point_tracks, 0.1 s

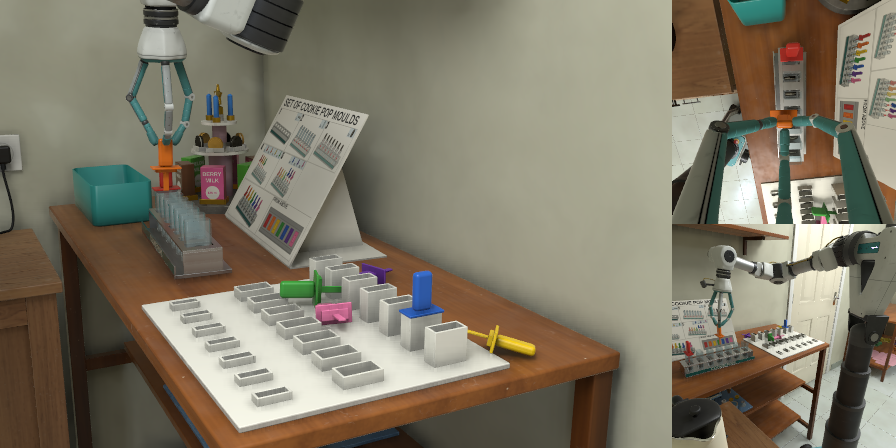R -311 -152 1441, -4 94 33, 98 9 -15, 16, tips 0 -18 199, 17 11 200, -4 4 196. Base. Camera 419, 0 -97 -25
0: (161.9, 72.9, 1.401)
1: (154.6, 138.5, 1.443)
2: (173.6, 140.0, 1.438)
3: (0.000, -0.018, 0.199)
4: (0.017, 0.011, 0.200)
5: (-0.004, 0.004, 0.196)
base: (0.000, 0.000, 0.000)

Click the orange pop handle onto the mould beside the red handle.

0: (165.0, 72.7, 1.463)
1: (161.8, 136.1, 1.502)
2: (172.4, 136.8, 1.500)
3: (0.000, -0.006, 0.196)
4: (0.003, -0.004, 0.193)
5: (-0.003, 0.004, 0.195)
